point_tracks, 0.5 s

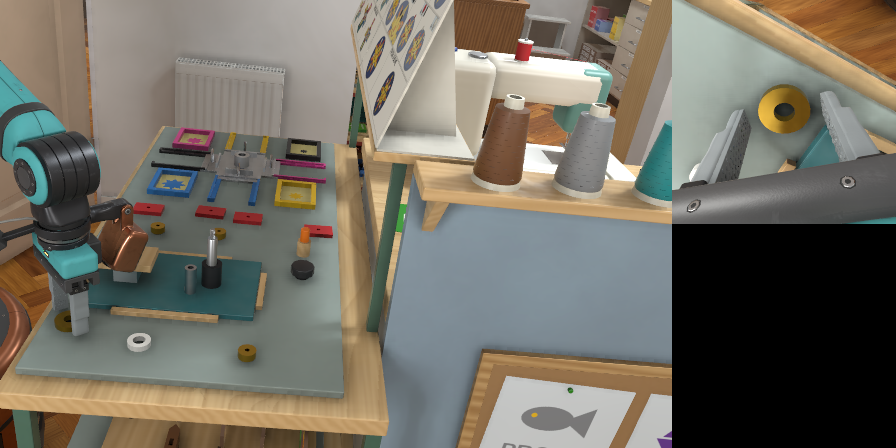R -377 127 946, -11 88 46, -66 -42 63, 60. Camera 620, 11 -88 -46
0: (62.7, 238.8, 0.891)
1: (80.6, 326.7, 0.921)
2: (57.9, 298.5, 0.971)

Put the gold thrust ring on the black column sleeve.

0: (62.6, 241.8, 0.892)
1: (74.6, 322.1, 0.935)
2: (63.2, 308.0, 0.960)
